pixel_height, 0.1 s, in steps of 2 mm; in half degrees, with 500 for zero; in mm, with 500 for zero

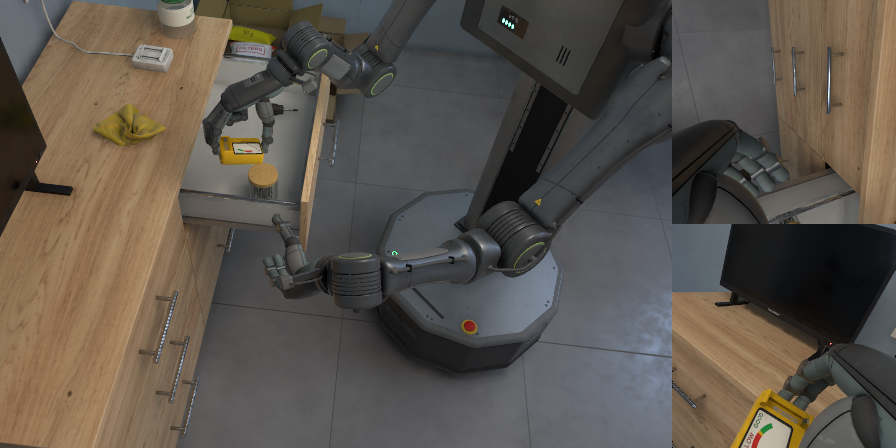R -133 968 922, -12 94 -32, -95 -20 -23, 83, tips 19 5 148, 28 107 149, 8 106 149, -12 51 67, -26 49 61. L -43 934 651, -48 14 87, 10 -97 21, 84, tips 18 -5 148, 25 -107 150, 5 -107 150, -15 -107 145, -33 -107 129. Camera 1863, 6 80 60, 100 -7 0

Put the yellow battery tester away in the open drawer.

R246128441498522498485t501529498i499485500m500485498r500500500l501500500 L277246466500500500506t500503500i500497500m500497500r500497499l500496498
